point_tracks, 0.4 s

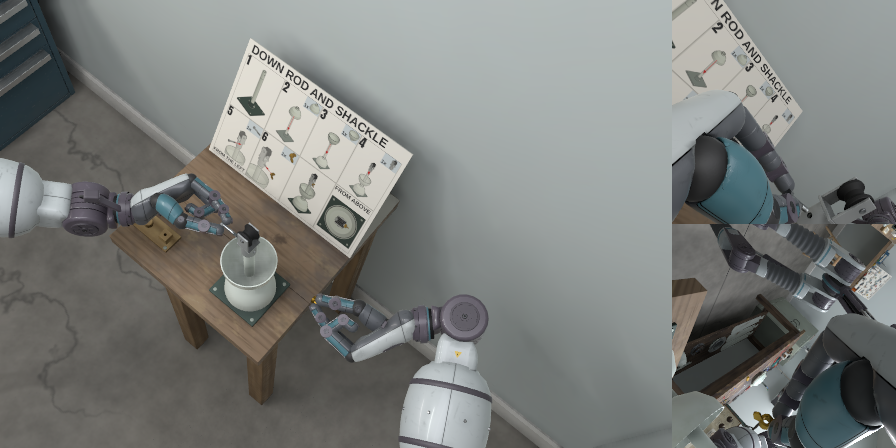R -26 150 1195, -83 -53 18, -55 83 -7, 0, tips 22 48 153, 25 67 155, 9 56 78. L -217 -2 1240, 83 54 -15, -55 73 -40, 0, tips 22 -46 153, 25 -70 154, 9 -56 79. Base. Camera 1368, 11 -42 -90
0: (376.5, 344.0, 1.174)
1: (323.7, 301.6, 1.196)
2: (317.5, 310.9, 1.194)
3: (0.022, 0.048, 0.153)
4: (0.025, 0.067, 0.155)
5: (0.009, 0.056, 0.078)
10: (167.7, 187.9, 1.258)
11: (215.2, 226.0, 1.236)
12: (221.9, 218.2, 1.244)
13: (0.022, -0.046, 0.153)
14: (0.025, -0.070, 0.154)
15: (0.009, -0.056, 0.079)
base: (0.000, 0.000, 0.000)

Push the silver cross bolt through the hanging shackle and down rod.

0: (376.4, 344.0, 1.174)
1: (323.5, 301.5, 1.196)
2: (317.3, 311.0, 1.194)
3: (0.023, 0.054, 0.151)
4: (0.026, 0.060, 0.153)
10: (170.8, 191.5, 1.260)
11: (217.7, 229.6, 1.236)
12: (224.6, 221.6, 1.244)
13: (0.026, -0.063, 0.147)
14: (0.027, -0.056, 0.149)
15: (0.009, -0.055, 0.080)
